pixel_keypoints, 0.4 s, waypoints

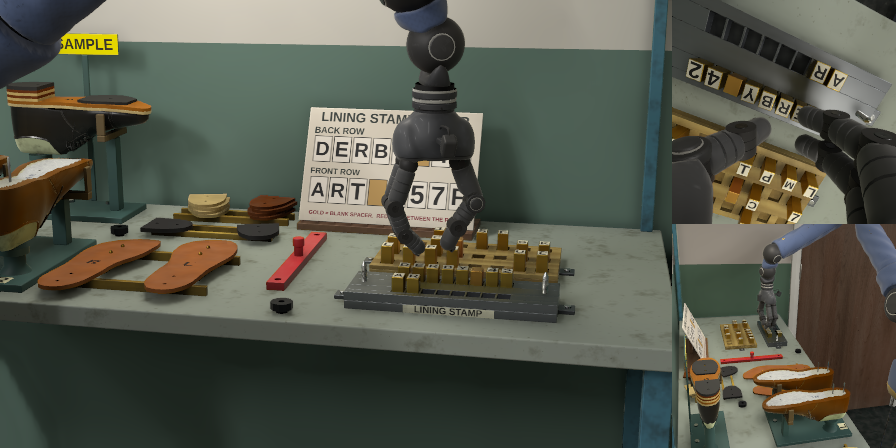R 132 17 1547, 0 97 25, -99 3 -12, 24, tips 0 -24 177, 15 22 178, -15 22 178. Base. Camera 1294, -1 -97 -25

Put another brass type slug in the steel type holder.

R605383521617512510589504531t500501500i500500500m500500500 B500500500
